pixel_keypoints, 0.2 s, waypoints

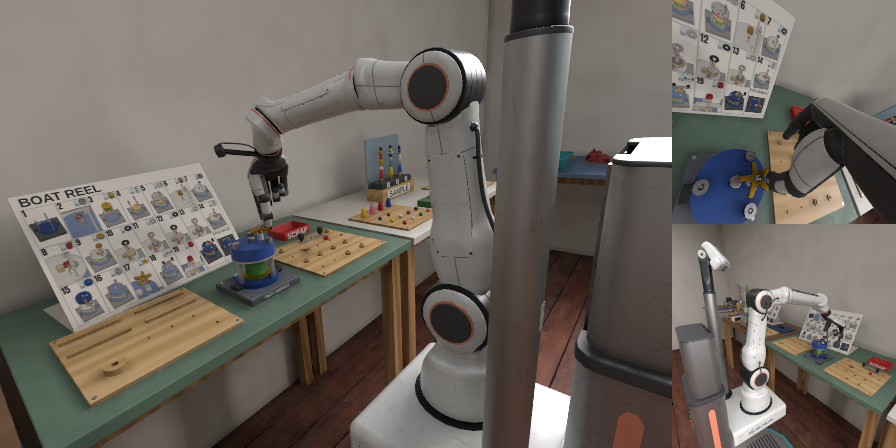R -195 -16 1002, 7 95 30, -32 -27 91, 46, tips 21 21 177, 21 116 178, 9 62 105, -14 57 94, -30 55 84. Base. Camera 426, -8 -95 -30

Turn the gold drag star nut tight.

R421429476430500472426489481t498496500i500500499m500500500r500500500l500501499 B500500500
